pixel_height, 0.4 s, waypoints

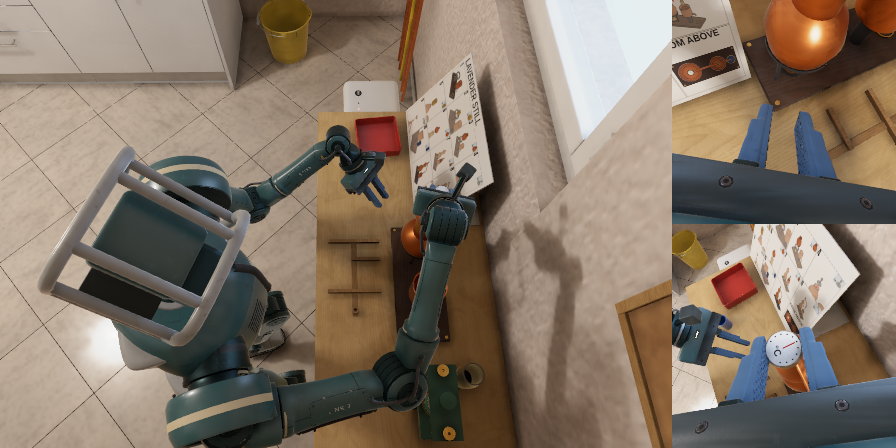R 219 848 453, 18 71 68, 97 0 -25, 30. L 113 1082 559, 55 74 -39, -58 0 -81, 23. Base. Camera 1233, -1 91 41, 100 1 0

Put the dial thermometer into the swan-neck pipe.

R441190366500500500470 L380198151 B500500500
